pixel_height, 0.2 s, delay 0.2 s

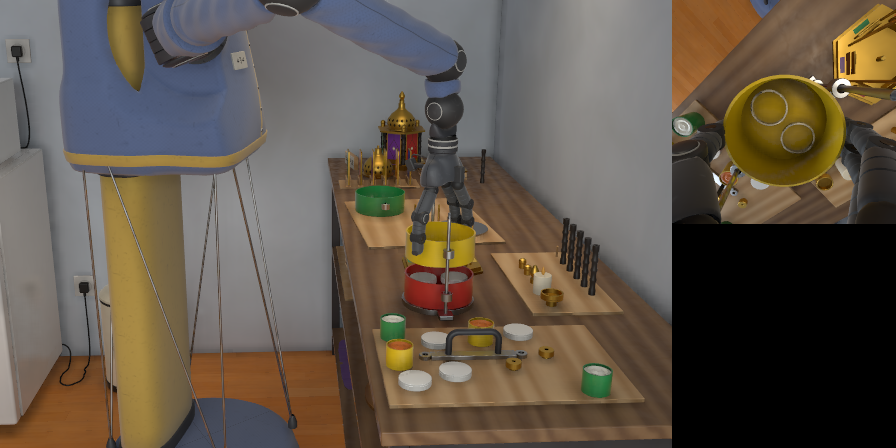R 217 527 1667, 1 100 0, 65 -1 76, 135, tips 0 -79 178, 15 78 179, -15 79 179. Base. Camera 677, 0 29 96, 100 0 0

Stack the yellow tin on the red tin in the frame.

R438248119500500499485t500530503i500474503m500473503 B500500500
